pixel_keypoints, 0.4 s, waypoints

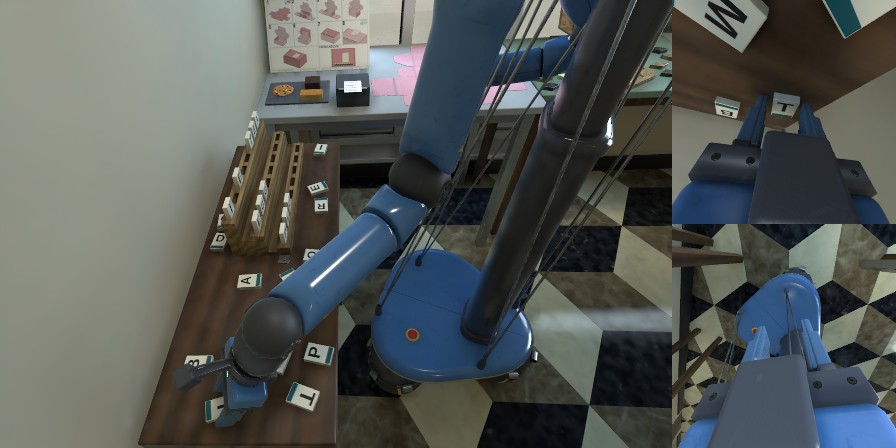R 294 -238 1135, -2 66 75, 81 -44 40, 44. L -179 288 590, -44 70 56, 26 70 -67, 44. Base. Camera 1489, -5 -68 -73

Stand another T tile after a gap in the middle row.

R602333500 L412711502391781518389748486 B500500500
